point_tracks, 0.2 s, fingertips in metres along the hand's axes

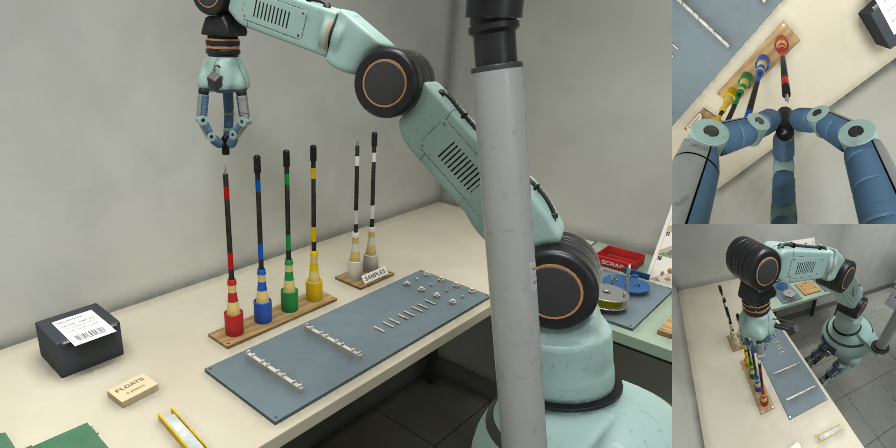R -204 -156 1043, -4 94 35, -87 -20 44, 8, tips 0 -11 146, 11 7 146, -11 6 146. Base. Camera 603, 1 -94 -33
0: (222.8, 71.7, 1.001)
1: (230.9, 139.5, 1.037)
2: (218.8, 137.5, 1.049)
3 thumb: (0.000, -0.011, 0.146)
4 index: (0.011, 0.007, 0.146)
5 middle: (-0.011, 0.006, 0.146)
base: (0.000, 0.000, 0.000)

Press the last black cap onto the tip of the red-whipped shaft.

0: (221.7, 77.5, 1.004)
1: (227.4, 144.6, 1.042)
2: (218.9, 143.0, 1.051)
3 thumb: (0.000, -0.001, 0.141)
4 index: (-0.001, -0.002, 0.139)
5 middle: (0.001, 0.000, 0.140)
